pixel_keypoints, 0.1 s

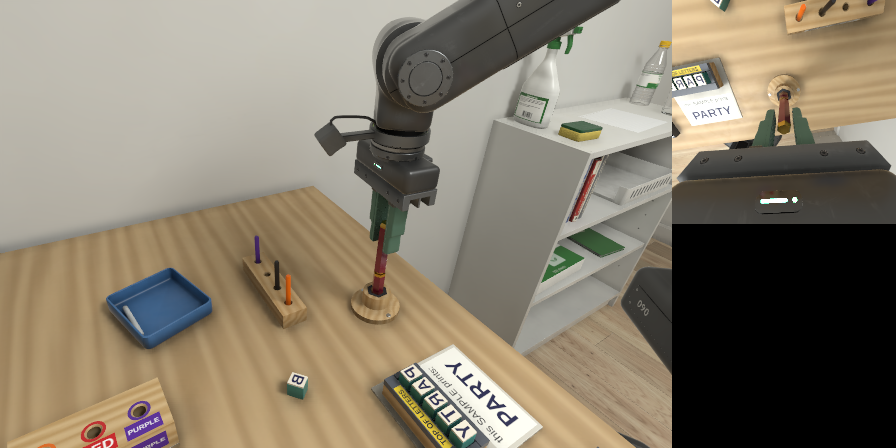R 65 18 538, -6 85 52, -45 -48 75, 23. Camera 414, 6 -85 -52

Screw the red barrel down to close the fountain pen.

R559394502561529512534512492
